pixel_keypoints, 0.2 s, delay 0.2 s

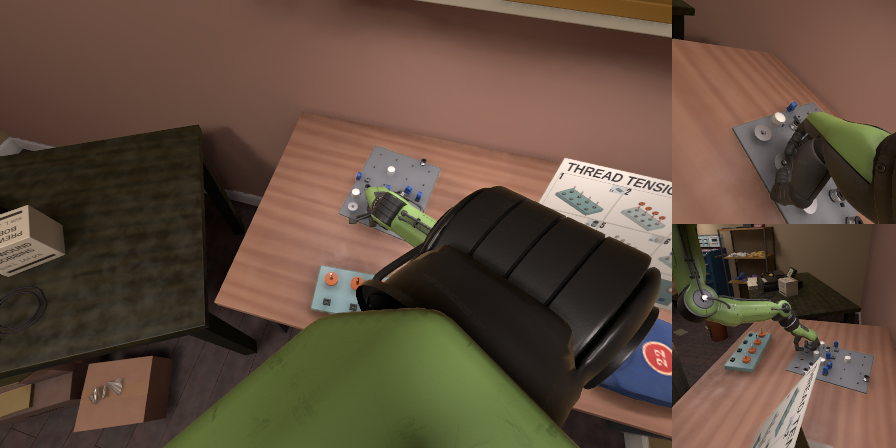R 101 -28 892, 0 47 88, -3 -88 47, 12, tips 17 27 107, 17 65 108, 6 44 65, -10 41 58. Base. Head -40 62. Camera 785, 0 -47 -88

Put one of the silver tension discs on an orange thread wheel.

R534448433531490444530481439t500503498i500495498m500501499r500500500 B500500500 E500500
